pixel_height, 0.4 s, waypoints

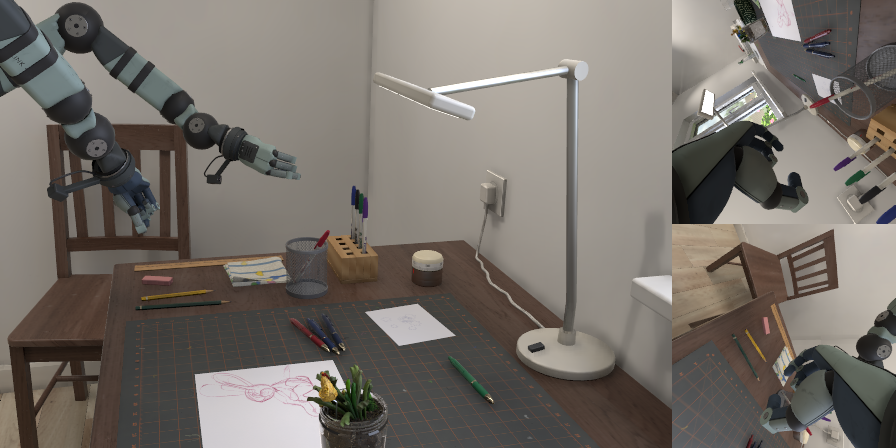R -305 384 1131, 43 90 -4, -14 10 99, 18, tips 14 18 91, 14 61 91, 5 36 62, -9 34 55. L -69 337 1340, 86 36 35, -38 1 92, 21, tips 13 -16 91, 14 -63 91, 5 -37 62, -9 -34 56. Camera 563, 0 31 95, 100 -1 0

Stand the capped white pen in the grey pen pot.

done
